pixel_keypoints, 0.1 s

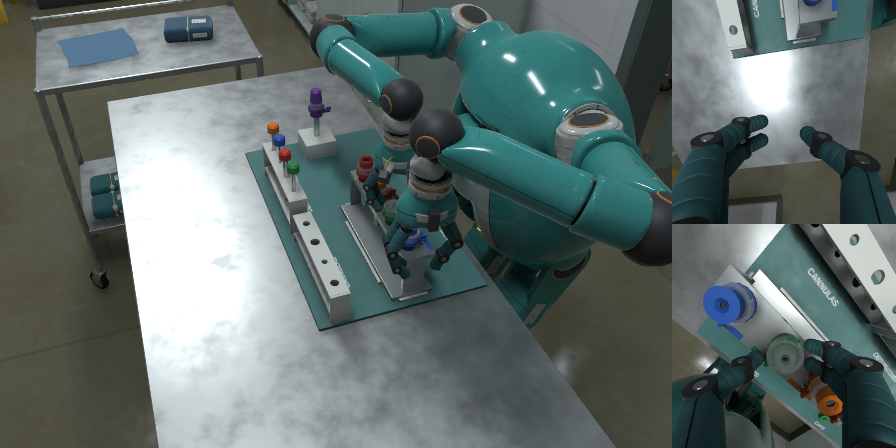R 115 -37 1251, 0 76 65, -93 -24 28, 43, tips 0 -31 145, 12 30 146, -12 30 147. L 130 61 990, -1 76 65, 99 -9 11, 34, tips 0 26 145, 12 -25 147, -12 -25 146. Base. Camera 945, 0 -76 -65

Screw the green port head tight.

R561394501575468511540472491t500500500i500499500m500500500 L590467500598555500566560500i500500500m500500500 B500500500
